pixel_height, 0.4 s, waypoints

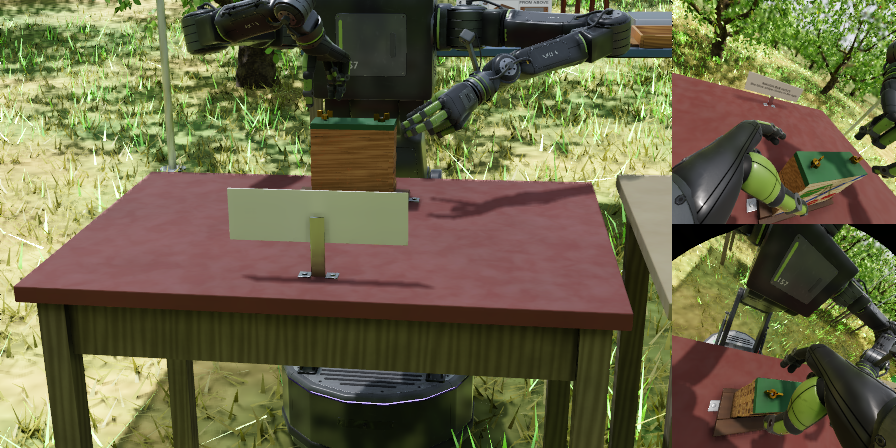R -35 401 1964, 0 100 0, 56 0 83, 73, tips 15 3 124, 24 91 126, 6 91 125, -10 40 66, -21 39 59. L 142 449 1932, -87 48 13, 14 -2 99, 92, tips 15 7 124, 24 -101 125, 6 -100 126, -10 -40 66, -21 -39 60. Base. Camera 616, -1 32 95, 100 2 0

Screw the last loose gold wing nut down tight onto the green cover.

R322096215500500500472t500515500i500485500m500483500r500500499l501500500 L400128152500502500471t500485500i500518501m500515500r499500500l500500500 B500500500
